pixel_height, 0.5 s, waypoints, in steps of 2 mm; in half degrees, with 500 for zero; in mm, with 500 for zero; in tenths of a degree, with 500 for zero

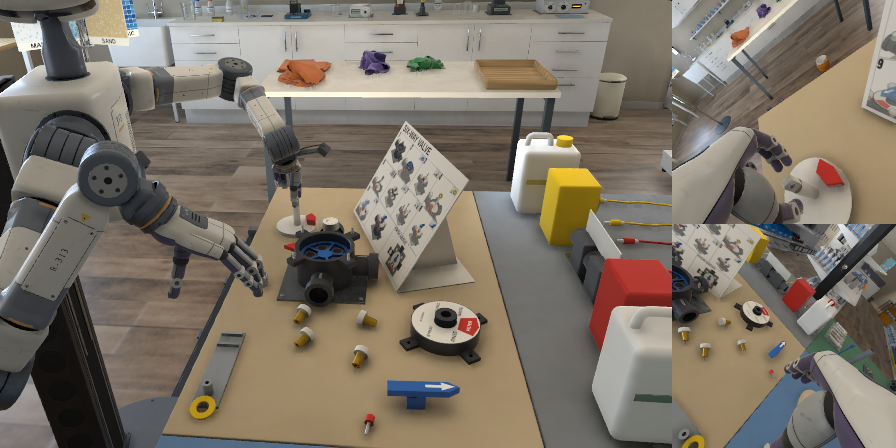R -186 452 661, 0 100 0, 98 0 19, 96, tips 15 -12 123, 21 106 124, 4 106 125, -13 107 122, -28 104 102. L -126 638 1346, 1 100 0, 2 0 -100, 40, tips 15 -19 124, 23 -74 125, 6 -75 125, -10 -40 66, -21 -39 59. Base. Camera 1552, -1 47 88, 100 2 0

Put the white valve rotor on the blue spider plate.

R215284550 L295206442500500500501t500500500i500500500m500500500r500500500l500500500 B500500500
